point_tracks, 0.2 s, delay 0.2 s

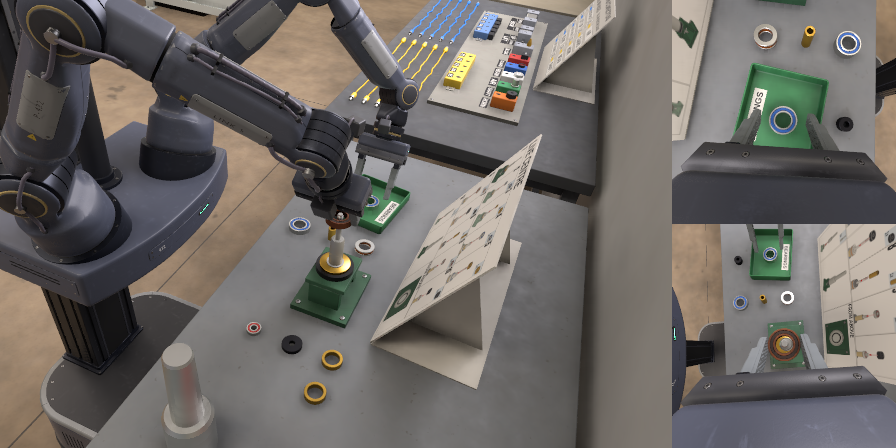R 6 -18 886, 12 38 92, 92 31 -25, 46. L 81 -78 1208, -26 95 19, -92 -30 24, 65. Base. Camera 747, 8 -77 -64
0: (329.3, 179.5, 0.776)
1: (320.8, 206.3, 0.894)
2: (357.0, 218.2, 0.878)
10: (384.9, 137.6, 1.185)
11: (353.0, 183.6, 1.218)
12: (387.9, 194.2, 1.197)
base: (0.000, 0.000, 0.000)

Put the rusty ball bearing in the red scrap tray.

0: (326.9, 171.9, 0.714)
1: (320.9, 202.6, 0.831)
2: (354.2, 213.6, 0.817)
10: (385.0, 137.6, 1.186)
11: (353.0, 183.6, 1.218)
12: (387.9, 194.2, 1.198)
